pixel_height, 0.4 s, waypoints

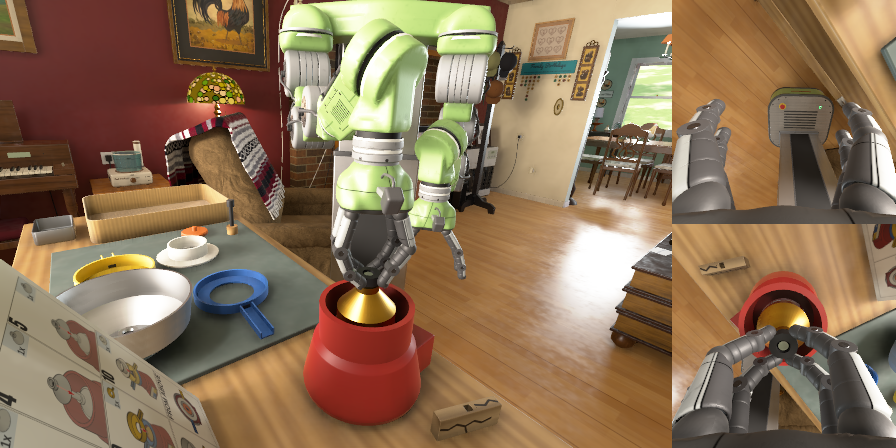R 51 215 408, 0 100 0, -99 0 -14, 14, tips 18 -16 146, 18 14 146, -18 8 145, -18 -10 146. L 199 322 647, 0 100 0, -99 0 13, 126, tips 18 74 147, 18 -74 147, -18 -74 147, -18 74 147. Base. Camera 395, 1 34 94, 100 -4 0

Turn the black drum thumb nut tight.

R367272179500593500486t500514494i500478490m500485494r500519491 L423265073500500500500 B500500500
